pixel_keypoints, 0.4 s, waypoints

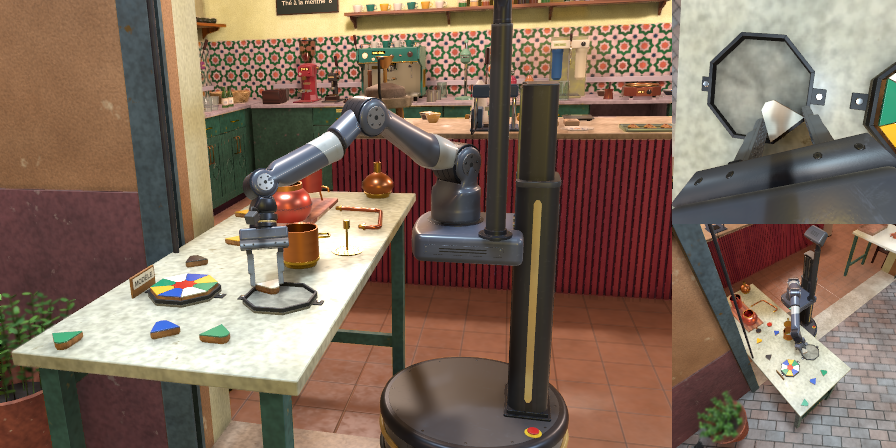R -159 129 1462, 8 99 -11, -99 7 -13, 53. Base. Camera 1337, -3 -96 -26

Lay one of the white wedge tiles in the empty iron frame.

R427504500448579500413584499 B500500500
